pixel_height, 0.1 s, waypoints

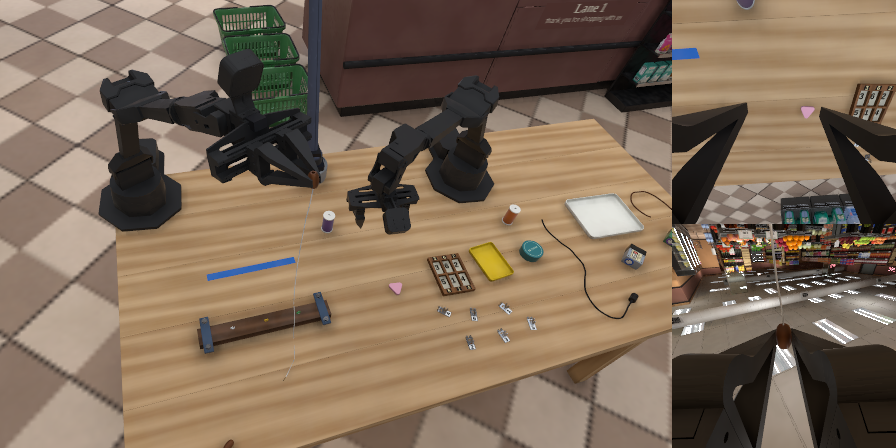R 16 390 391, 69 -18 -70, 72 3 70, 12. L 189 792 657, 3 100 2, 98 -3 20, 66. Camera 973, 9 77 63, 99 -12 0

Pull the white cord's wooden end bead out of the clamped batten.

R309174583500500500491 L375223182
